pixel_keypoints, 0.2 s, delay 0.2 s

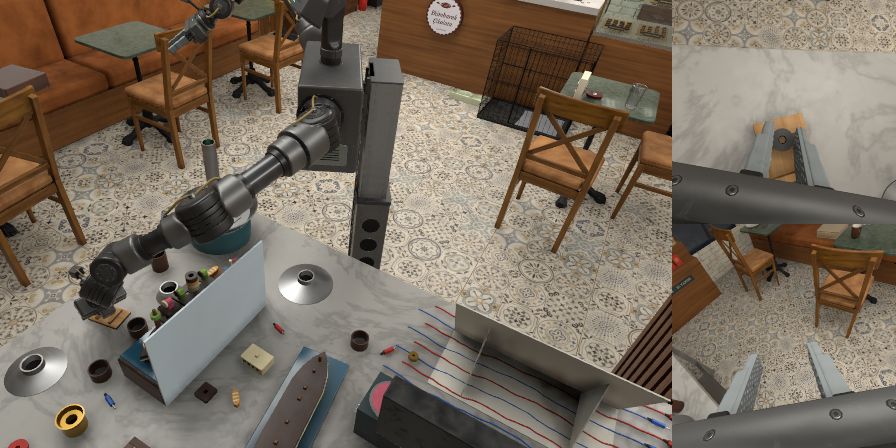R -538 -587 1543, -82 53 20, -23 -63 74, 50. L -631 224 1250, -44 36 82, 71 -42 56, 22. Base. Camera 1036, 5 -77 -64

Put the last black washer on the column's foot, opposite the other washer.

R365201500 L265603493271614492257623496 B500500500
